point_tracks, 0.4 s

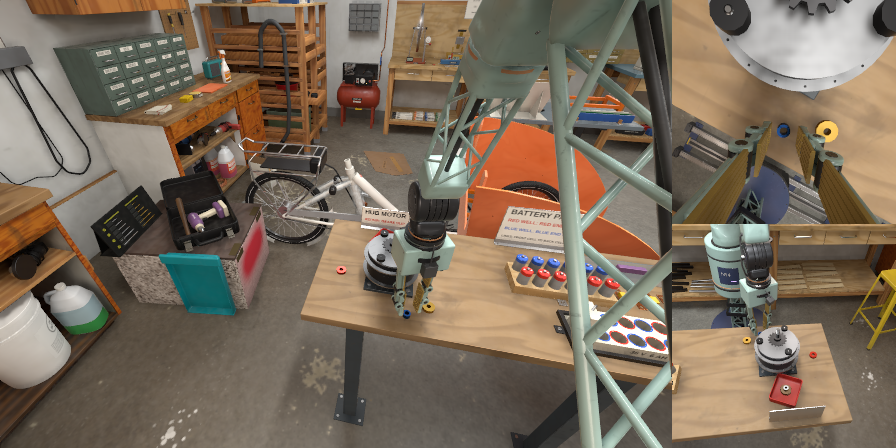R 201 222 835, 0 80 60, 98 -11 14, 39. Base. Camera 732, 0 -80 -60
0: (414.8, 273.1, 0.763)
1: (397.7, 305.0, 0.831)
2: (418.2, 301.8, 0.839)
base: (0.000, 0.000, 0.000)

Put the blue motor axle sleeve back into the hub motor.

0: (413.4, 279.2, 0.776)
1: (396.7, 310.1, 0.844)
2: (416.8, 306.9, 0.853)
